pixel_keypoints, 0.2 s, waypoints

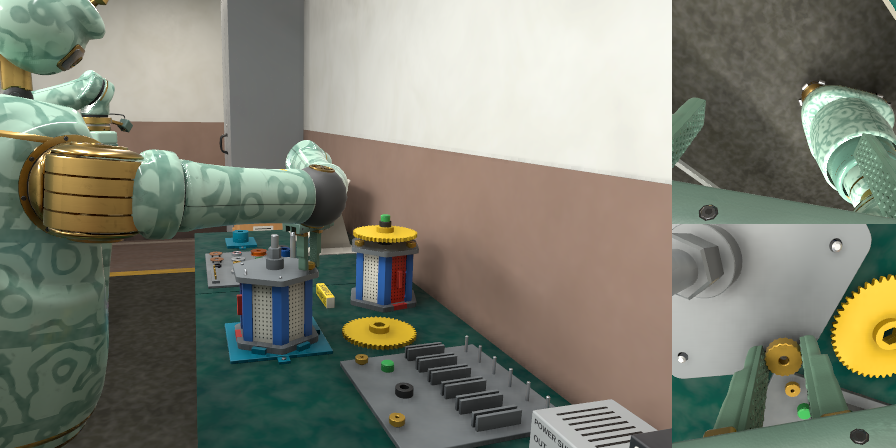R -57 81 1119, -1 98 20, 61 -15 78, 25. L -553 -96 1245, -2 98 20, 75 15 -64, 110. Base. Camera 487, 1 -98 -20

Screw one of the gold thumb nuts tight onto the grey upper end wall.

R473472501468556514477555490 L261360501 B500500500
